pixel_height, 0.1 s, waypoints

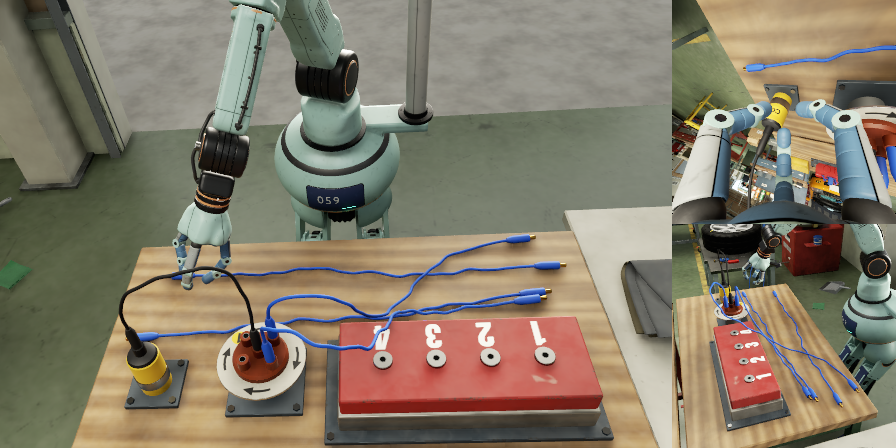R -321 797 708, -37 88 -30, 75 10 -65, 33, tips 0 -24 147, 21 12 147, -21 12 147. Base. Camera 960, -5 69 72, 100 7 0

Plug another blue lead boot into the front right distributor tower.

R178282144514486517499t500501500i500500500m500500500 B500500500
